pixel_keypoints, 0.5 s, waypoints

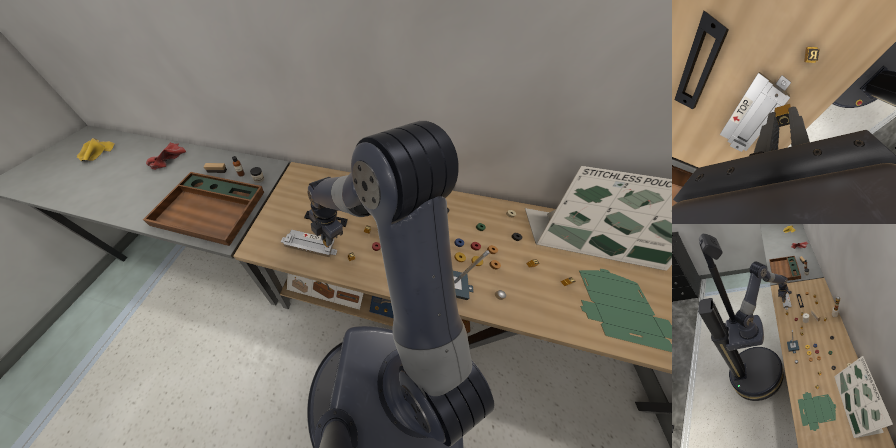R -31 53 760, 0 60 80, 63 62 -47, 17. Base. Camera 745, 0 -60 -80

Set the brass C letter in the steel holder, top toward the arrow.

R481486545484515536483521544 B500500500
